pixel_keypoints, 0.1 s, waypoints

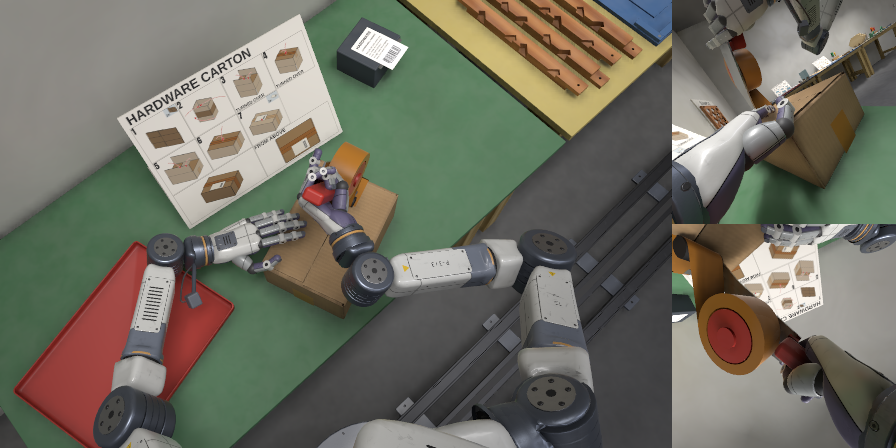R -6 -113 1014, 16 -98 8, -88 -11 46, 0, tips 24 73 95, 20 80 127, 6 36 68, -10 31 64, -14 28 91. L -130 63 1243, 59 21 78, -75 52 41, 36, tips 62 -91 63, 25 -137 104, 4 -145 109, -16 -140 103, -41 -114 95. Base. Camera 2030, 0 -38 -93

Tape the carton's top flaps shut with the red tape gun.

R483505505501404510491403509t502514484i500489499m501502492r500501498l502499498 L397529519427556518448534517t500500501i501499499m500500500r500501501l500500500 B500499500
